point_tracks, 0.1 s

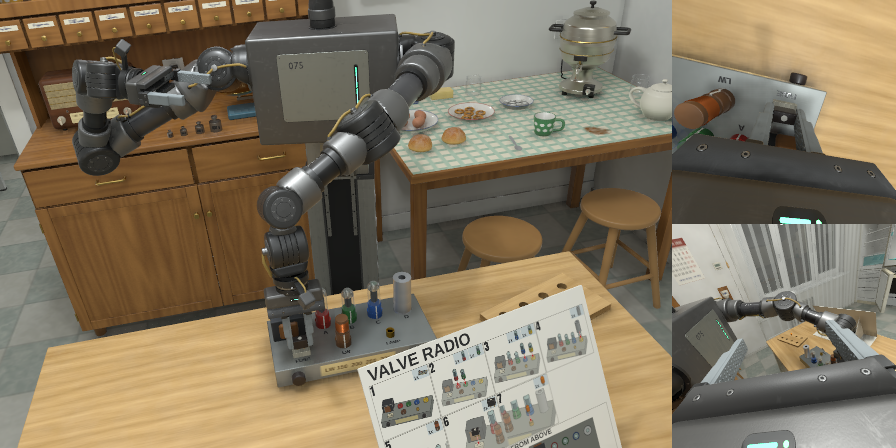R -297 -279 1224, 96 14 -23, -27 54 -79, 110. L -73 236 1201, 10 92 37, -98 16 -13, 29. Base. Camera 912, -7 -85 -53
0: (139.8, 83.1, 1.252)
1: (205.3, 77.2, 1.276)
2: (176.2, 100.2, 1.173)
10: (291.4, 286.9, 1.157)
11: (287.0, 341.4, 1.198)
12: (310.8, 336.9, 1.205)
base: (0.000, 0.000, 0.000)

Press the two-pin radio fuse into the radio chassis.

0: (139.7, 83.3, 1.251)
1: (205.2, 77.5, 1.275)
2: (176.2, 100.5, 1.172)
10: (292.3, 291.6, 1.163)
11: (290.3, 345.1, 1.205)
12: (309.4, 341.4, 1.210)
